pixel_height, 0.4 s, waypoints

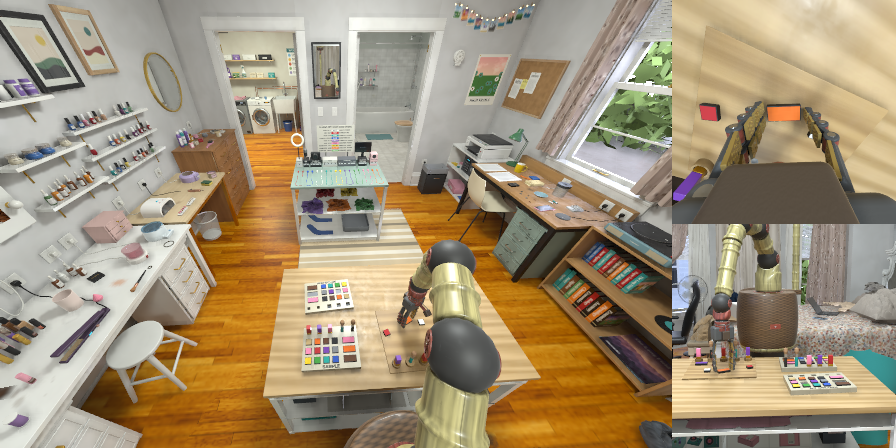R 353 1056 588, 0 100 -1, 86 1 51, 63. Base. Camera 1092, 0 62 79, 100 0 0

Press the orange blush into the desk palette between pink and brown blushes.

R406318033500500500500 B500500500
